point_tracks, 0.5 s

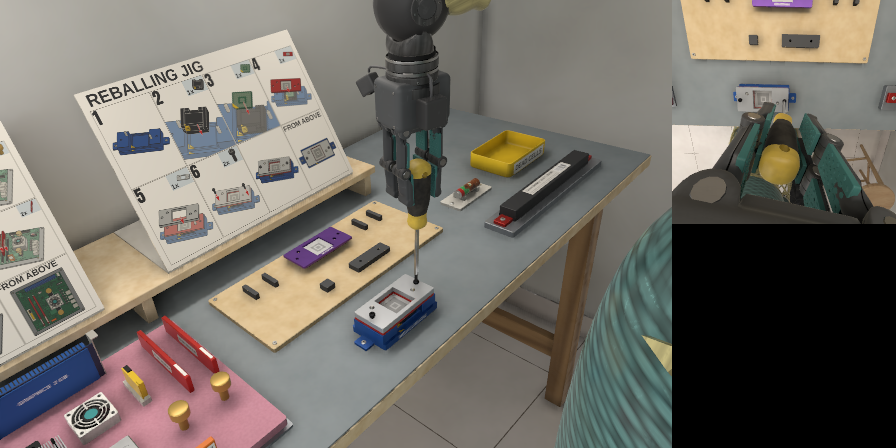R 104 -56 757, 8 85 53, 87 -32 38, 31. Camera 570, -9 -84 -53
0: (411.3, 95.8, 0.694)
1: (396.5, 187.4, 0.747)
2: (427.5, 176.3, 0.767)

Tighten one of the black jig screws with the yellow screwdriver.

0: (412.1, 96.7, 0.692)
1: (399.0, 179.8, 0.766)
2: (427.7, 186.0, 0.744)
